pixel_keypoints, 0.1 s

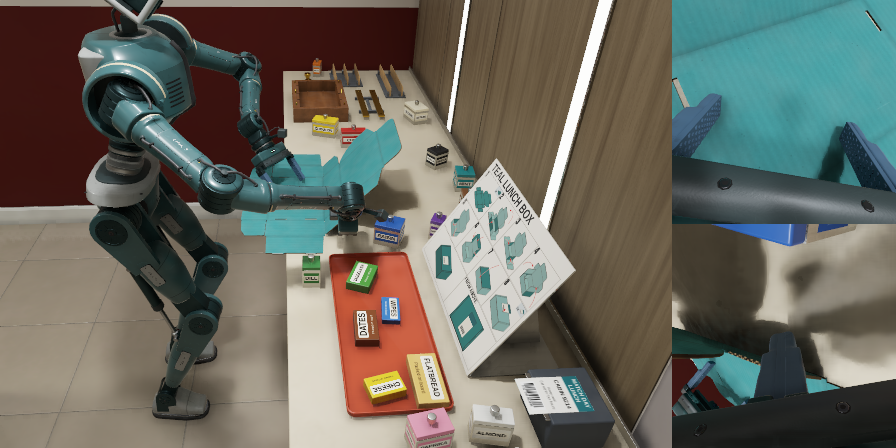R 24 -3 1479, -5 27 96, 1 96 -27, 0. L -144 -121 1673, 54 84 7, -59 44 -68, 110. Base. Camera 1678, 2 -83 -56

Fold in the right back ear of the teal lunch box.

R500470491500483493500497492 L432393504438457502467431506 B500500500
